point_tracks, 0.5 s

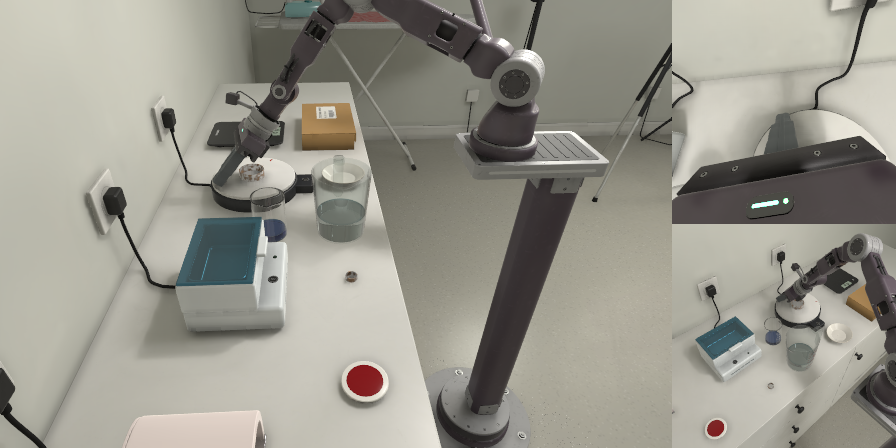R -270 -104 1040, -63 72 30, -24 -54 80, 0. Camera 570, 0 -82 -58
0: (248.4, 138.3, 1.004)
1: (219.0, 180.3, 1.032)
2: (218.7, 176.3, 1.048)

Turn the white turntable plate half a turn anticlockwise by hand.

0: (256.8, 143.9, 0.986)
1: (227.1, 186.9, 1.013)
2: (226.6, 182.7, 1.029)
